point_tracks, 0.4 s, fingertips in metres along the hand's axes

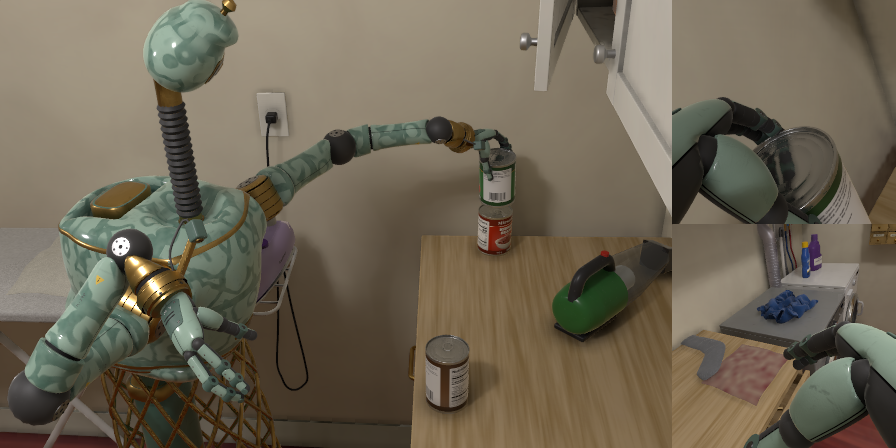R -109 164 895, 81 51 28, -2 51 -86, 81, tips 13 -10 103, 18 89 104, 3 90 105. L 367 -139 1675, 53 71 46, -52 70 -48, 76, tips 12 9 103, 18 -81 105, 4 -79 106. Camera 1830, -7 -86 -50
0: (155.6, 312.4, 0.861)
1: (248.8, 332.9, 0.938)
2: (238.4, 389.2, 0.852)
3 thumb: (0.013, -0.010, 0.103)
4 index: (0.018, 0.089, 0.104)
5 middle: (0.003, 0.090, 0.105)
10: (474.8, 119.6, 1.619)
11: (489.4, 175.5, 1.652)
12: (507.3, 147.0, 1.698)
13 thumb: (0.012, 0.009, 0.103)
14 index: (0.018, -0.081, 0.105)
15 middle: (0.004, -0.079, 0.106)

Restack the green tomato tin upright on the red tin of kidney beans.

0: (154.8, 312.9, 0.860)
1: (248.2, 333.2, 0.938)
2: (237.7, 389.7, 0.851)
10: (476.8, 122.4, 1.636)
11: (492.8, 175.1, 1.673)
12: (507.4, 151.0, 1.712)
13 thumb: (0.011, -0.016, 0.105)
14 index: (0.017, -0.058, 0.105)
15 middle: (0.004, -0.066, 0.105)
